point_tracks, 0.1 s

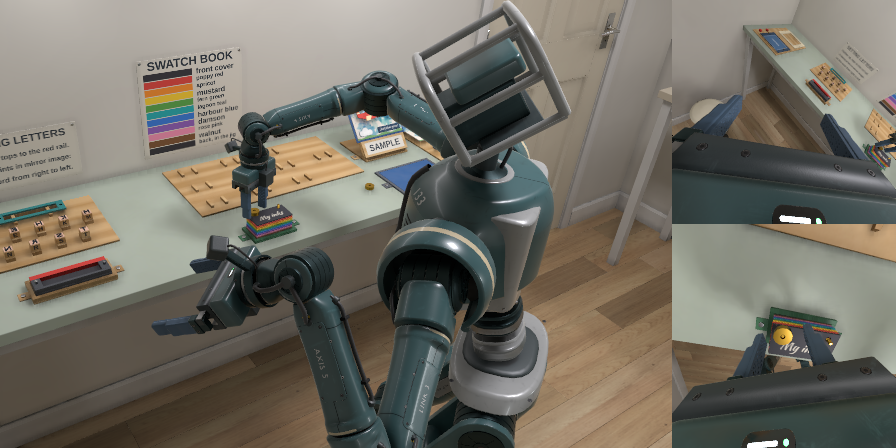R -196 -39 1628, -6 84 54, 51 -44 73, 52. L -218 101 956, -85 18 49, 28 -65 71, 110. Base. Camera 934, 7 -84 -54
0: (253.2, 162.9, 1.562)
1: (244.6, 213.4, 1.601)
2: (262.5, 200.7, 1.654)
10: (248.0, 283.0, 0.897)
11: (200.3, 262.8, 1.002)
12: (160.0, 329.2, 0.909)
base: (0.000, 0.000, 0.000)

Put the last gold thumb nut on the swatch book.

0: (258.5, 152.5, 1.558)
1: (249.4, 203.2, 1.598)
2: (267.4, 190.7, 1.650)
10: (248.2, 283.0, 0.896)
11: (200.5, 262.8, 1.002)
12: (160.2, 329.3, 0.909)
